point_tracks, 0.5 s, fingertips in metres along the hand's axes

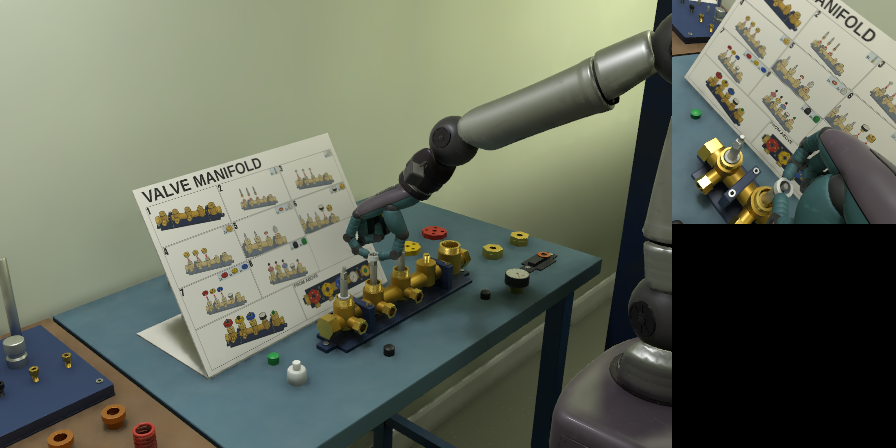R 62 60 1195, -4 97 26, -91 -15 39, 7, tips 18 31 107, 18 61 108, 6 45 63, -10 43 56, -22 42 51. Base. Camera 632, -1 -92 -38
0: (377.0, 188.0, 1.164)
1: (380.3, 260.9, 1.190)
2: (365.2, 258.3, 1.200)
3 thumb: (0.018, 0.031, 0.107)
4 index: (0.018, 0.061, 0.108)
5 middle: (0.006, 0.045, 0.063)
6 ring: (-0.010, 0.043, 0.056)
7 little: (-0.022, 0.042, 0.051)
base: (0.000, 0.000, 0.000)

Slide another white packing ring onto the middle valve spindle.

0: (377.3, 196.4, 1.168)
1: (378.1, 268.4, 1.196)
2: (366.8, 266.2, 1.204)
3 thumb: (0.018, 0.035, 0.105)
4 index: (0.019, 0.053, 0.105)
7 little: (-0.021, 0.042, 0.052)
